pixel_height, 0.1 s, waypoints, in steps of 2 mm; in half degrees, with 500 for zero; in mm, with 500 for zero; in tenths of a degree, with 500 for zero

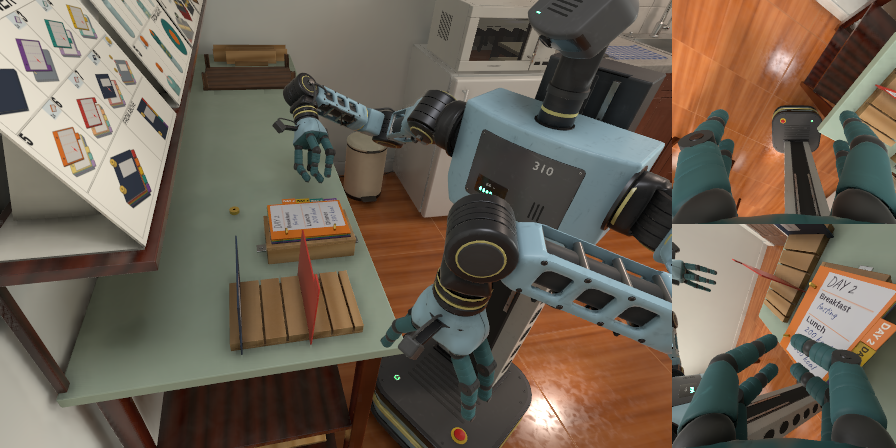R -17 491 799, 22 57 -79, -52 75 40, 13, tips 19 -14 131, 19 15 131, -19 15 131, -19 -14 131. L 156 467 299, 0 100 0, -67 0 74, 112, tips 19 66 131, 19 -66 131, -19 -66 131, -19 66 131. Base. Camera 1449, 4 62 78, 100 -6 0

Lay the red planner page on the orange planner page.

R315177483511481518501t500499499i500501499m500500500r500500500 L433364491500500500500 B500500500
